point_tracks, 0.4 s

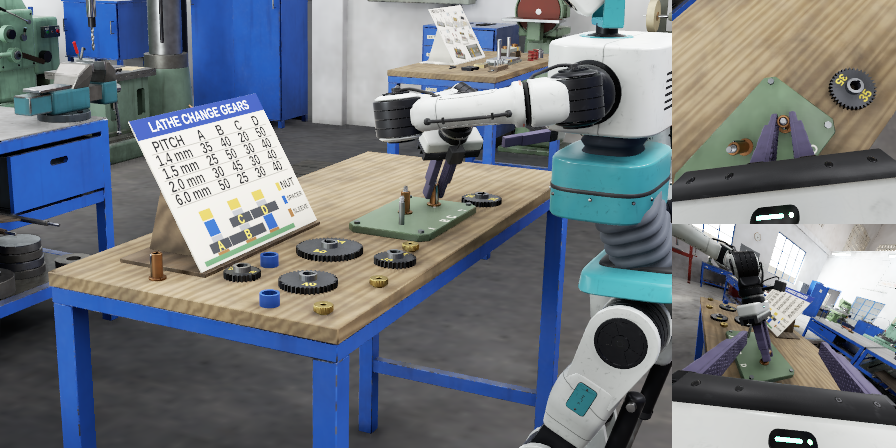R 347 -212 2343, -90 18 -41, -44 -44 78, 128. L 216 -72 2300, -17 69 70, 95 -8 32, 19. Base. Camera 1441, 0 -97 -26
0: (532.8, 121.3, 2.391)
1: (507.8, 141.1, 2.285)
2: (471.2, 116.8, 2.400)
10: (446.4, 150.1, 2.216)
11: (441.0, 189.6, 2.306)
12: (424.8, 190.9, 2.294)
base: (0.000, 0.000, 0.000)

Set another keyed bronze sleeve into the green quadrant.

0: (532.9, 121.3, 2.391)
1: (507.9, 141.1, 2.285)
2: (471.3, 116.8, 2.400)
10: (446.3, 152.7, 2.216)
11: (444.4, 191.5, 2.310)
12: (421.2, 193.5, 2.292)
